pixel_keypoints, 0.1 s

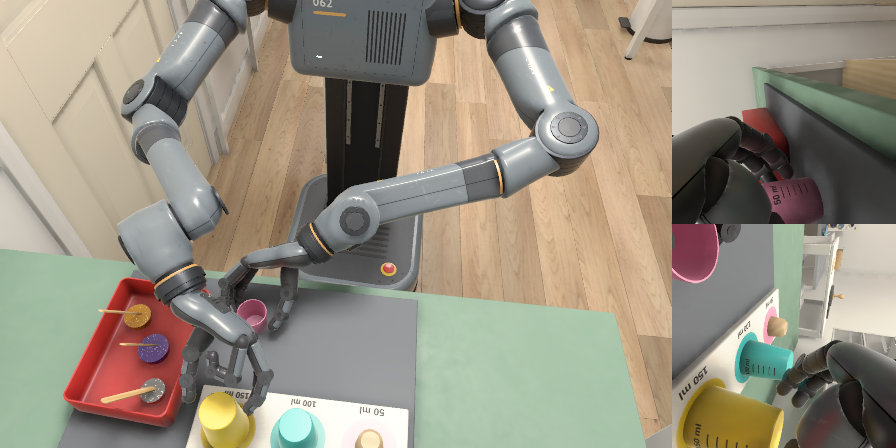R -147 219 648, -10 99 -4, 99 9 -8, 65, tips 17 6 124, 27 87 125, 6 87 125, -13 40 63. L -127 141 791, -32 95 0, 92 31 -22, 49, tips 17 -13 124, 26 -78 125, 6 -78 125, -16 -81 121. Camera 752, 0 -61 -79

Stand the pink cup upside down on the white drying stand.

R390581457356714490415728475t500500500i500500500m500500500r500500503 L443523500436642501401622499t500496500i500505500m500505500r500505500
